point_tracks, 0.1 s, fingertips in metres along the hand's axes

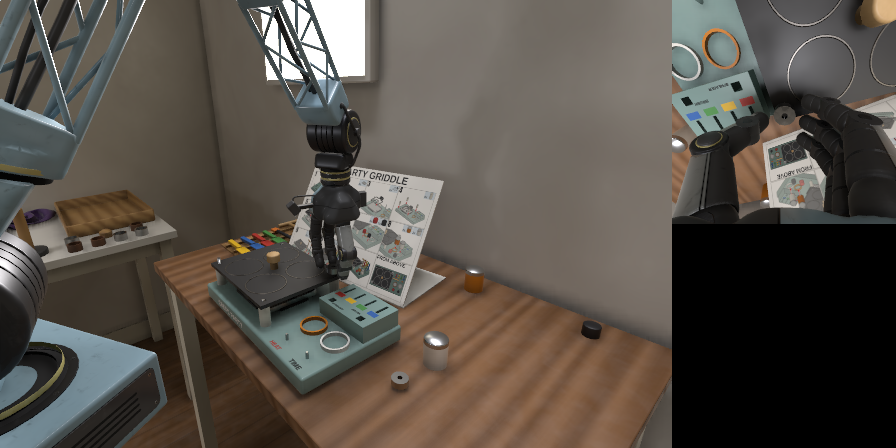R 4 82 840, 3 93 36, -33 -33 89, 41, tips 0 -33 176, 30 31 178, 0 31 178, -30 30 178. Base. Camera 484, -3 -94 -34
0: (335.3, 208.6, 0.797)
1: (341.5, 267.4, 0.813)
2: (332.2, 255.6, 0.867)
3 thumb: (0.000, -0.033, 0.176)
4 index: (0.030, 0.031, 0.178)
5 middle: (0.000, 0.031, 0.178)
6 ring: (-0.030, 0.030, 0.178)
base: (0.000, 0.000, 0.000)

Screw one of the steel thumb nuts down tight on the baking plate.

0: (334.6, 208.1, 0.801)
1: (345.5, 265.3, 0.822)
2: (326.4, 256.4, 0.864)
3 thumb: (0.000, -0.033, 0.175)
4 index: (0.030, 0.030, 0.178)
6 ring: (-0.030, 0.031, 0.178)
